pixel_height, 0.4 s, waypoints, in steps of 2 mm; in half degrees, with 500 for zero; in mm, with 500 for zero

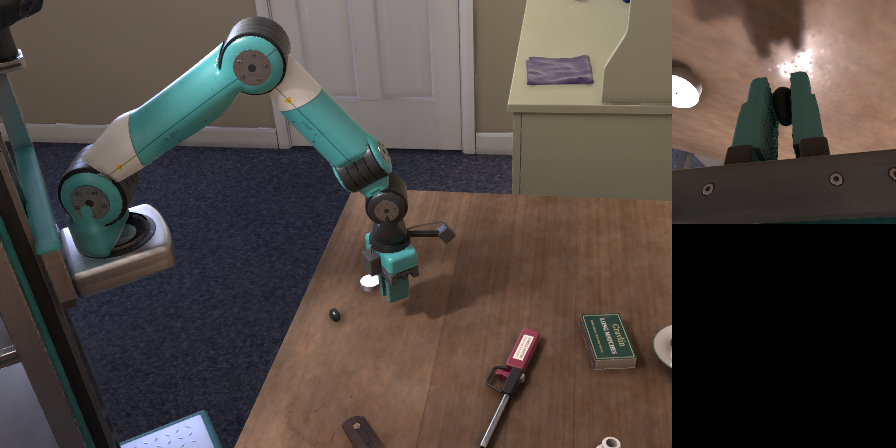R 9 856 1088, 0 100 0, 42 0 -91, 13. Camera 1659, -6 54 84, 99 11 0

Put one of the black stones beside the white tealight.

R362292395500482500487
